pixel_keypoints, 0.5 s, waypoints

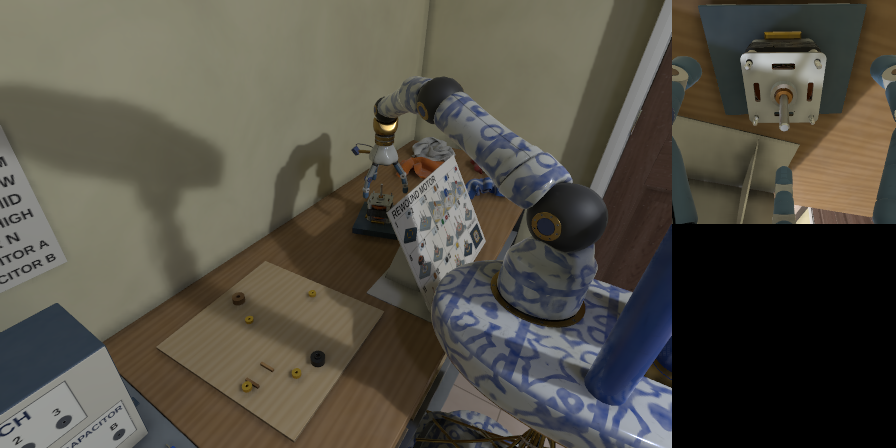R 150 -124 1217, 1 84 54, 72 -37 58, 138, tips 0 -75 147, 67 39 147, -67 39 147. Base. Camera 681, 0 -85 -53

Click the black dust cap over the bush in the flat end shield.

R542385430527450441552432427t500514499i480489500m519489500
